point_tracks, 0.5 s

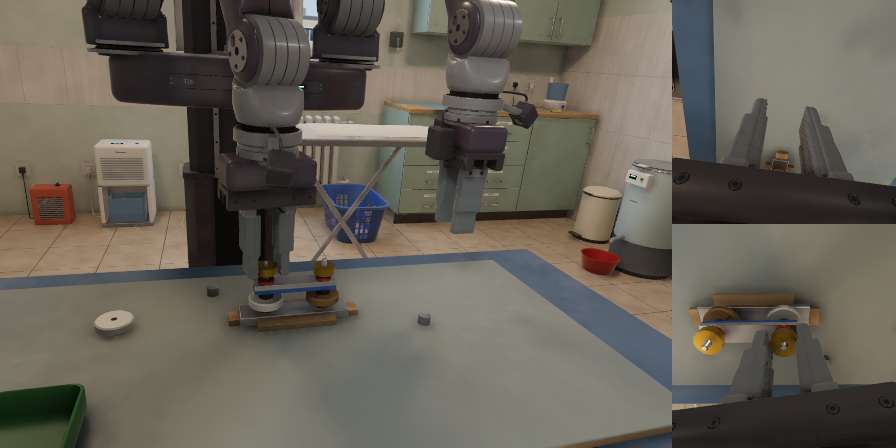R -79 44 526, -7 94 34, -90 9 -42, 25. L 152 -8 596, -6 94 34, 25 34 -91, 33. Base. Camera 308, 6 -94 -34
0: (266.7, 157.3, 0.485)
1: (283.9, 259.3, 0.535)
2: (245.5, 264.3, 0.516)
10: (468.3, 122.3, 0.556)
11: (463.8, 224.0, 0.572)
12: (443.9, 210.5, 0.620)
base: (0.000, 0.000, 0.000)

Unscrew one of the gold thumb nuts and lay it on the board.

0: (267.3, 148.6, 0.481)
1: (282.2, 252.2, 0.531)
2: (247.8, 256.5, 0.514)
10: (468.2, 122.2, 0.556)
11: (463.8, 223.9, 0.573)
12: (443.9, 210.4, 0.620)
